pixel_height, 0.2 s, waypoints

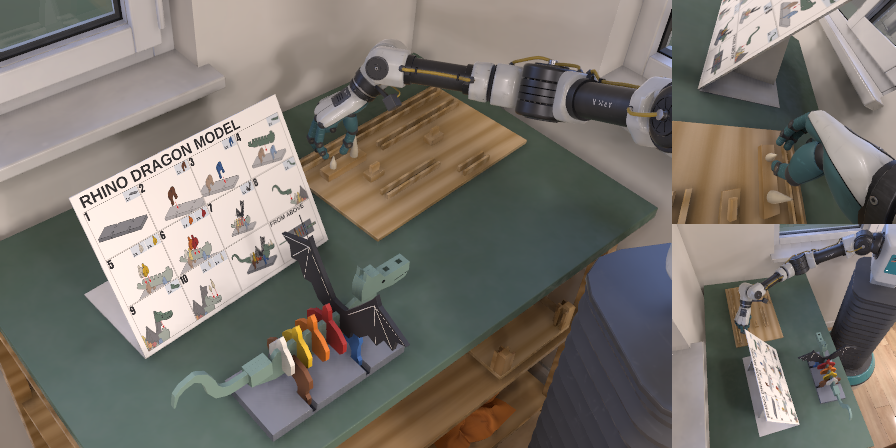R 32 1079 1330, 0 100 0, -97 0 -22, 23, tips 15 28 125, 24 66 125, 6 66 125, -10 40 66, -21 39 60. Base. Camera 1152, 2 70 72, 100 -3 0

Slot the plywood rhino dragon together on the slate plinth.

R333154061500499500500t500500499i500500500m500500500r500500500l500500500 B500500500
